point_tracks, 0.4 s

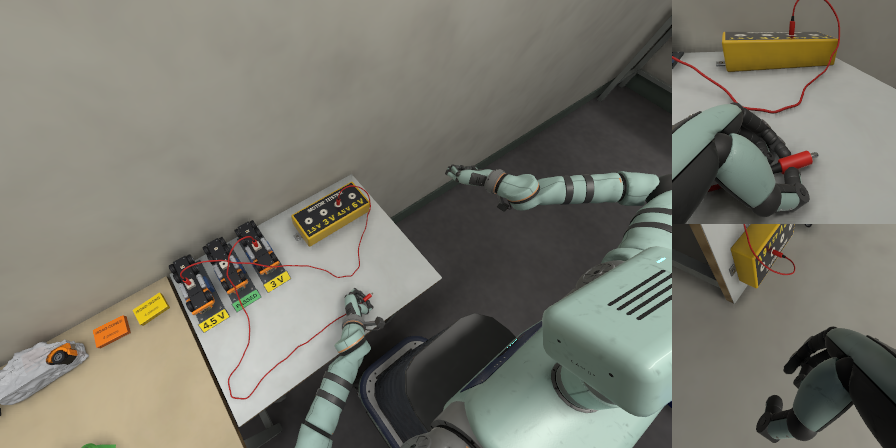R 364 -170 943, -6 -58 81, -100 2 -6, 17, tips 14 19 90, 14 60 92, 5 37 63. L 91 226 976, 58 -5 82, 61 69 -39, 5, tips 14 -23 90, 16 -45 91, 5 -36 62. Base. Camera 1744, 1 -48 -88
0: (474.2, 185.5, 0.846)
1: (463.6, 165.8, 0.944)
2: (451.5, 165.9, 0.942)
3: (0.014, 0.019, 0.090)
4: (0.014, 0.060, 0.092)
5: (0.005, 0.037, 0.063)
10: (342.8, 306.5, 0.878)
11: (367.1, 299.6, 0.971)
12: (361.8, 293.2, 0.981)
13: (0.014, -0.023, 0.090)
14: (0.016, -0.045, 0.091)
15: (0.005, -0.036, 0.062)
base: (0.000, 0.000, 0.000)

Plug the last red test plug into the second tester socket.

0: (474.2, 185.4, 0.846)
1: (463.6, 165.8, 0.945)
2: (451.4, 165.8, 0.942)
3: (0.014, 0.018, 0.090)
10: (342.9, 304.3, 0.859)
11: (367.2, 296.7, 0.953)
12: (362.9, 291.6, 0.961)
13: (0.018, -0.050, 0.074)
14: (0.022, -0.022, 0.072)
15: (0.005, -0.037, 0.058)
